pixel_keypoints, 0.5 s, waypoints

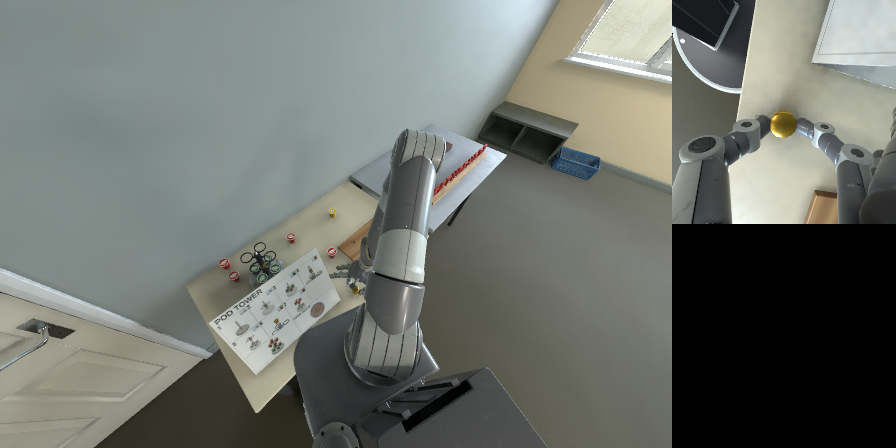R 91 286 1003, -16 72 68, -81 -49 33, 26, tips 0 -27 175, 30 120 160, 0 22 177, -30 120 161. Base. Camera 1818, 0 -62 -78

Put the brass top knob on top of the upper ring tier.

R524567489521593493515587488t500511497i500485511m500485494r500485510 B500500500
